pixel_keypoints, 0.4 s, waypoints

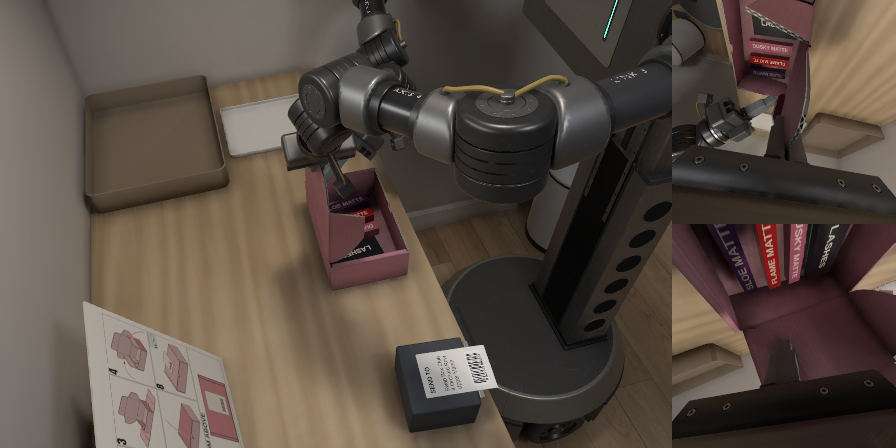R -19 -98 1186, -61 78 13, 45 48 -75, 0. L -33 -103 1048, -6 19 98, -97 22 -11, 2. Camera 1770, -3 -65 -76

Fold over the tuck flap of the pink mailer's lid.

R548320510513397508520403510 L482375500476410501485407500
